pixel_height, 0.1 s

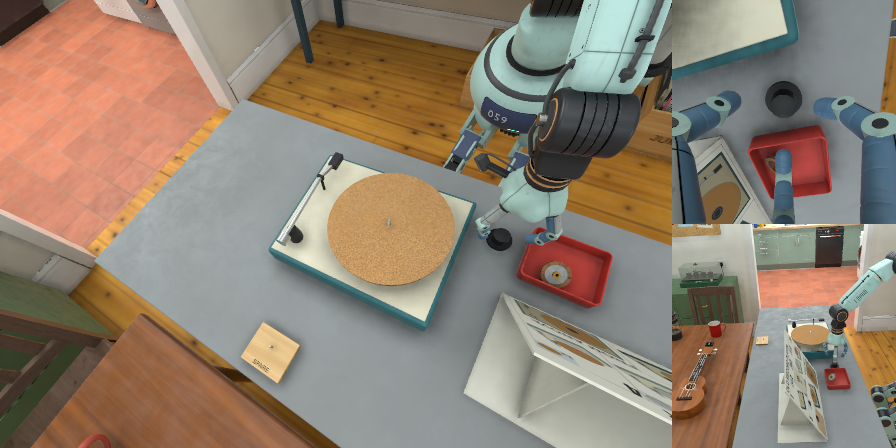R 243 557 272, 0 100 0, 96 0 28, 71, tips 0 -51 147, 33 20 146, -35 20 147. Base. Camera 625, -13 87 47, 99 15 0

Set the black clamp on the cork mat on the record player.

R509225064500500500485t500512500i496497500m505498500
